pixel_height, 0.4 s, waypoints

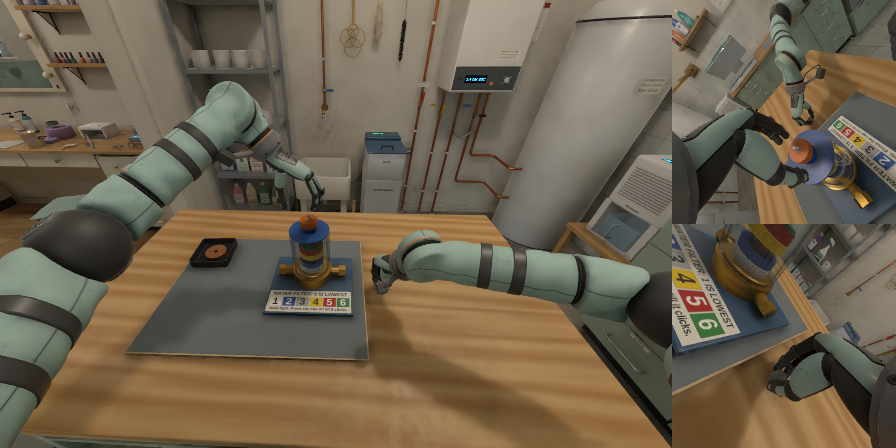R 106 472 406, 0 100 0, -32 0 95, 11, tips 13 27 105, 18 51 105, 3 49 105. L -78 270 447, 0 100 1, -100 0 5, 48, tips 13 -9 105, 18 -69 106, 4 -70 105. Base. Head 1 28. Camera 499, 0 58 81, 100 0 0

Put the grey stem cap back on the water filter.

R363249130500500500489t500509497i500496499m501496498 L239196252500478500501t500500500i500499500m500500500 B500500500
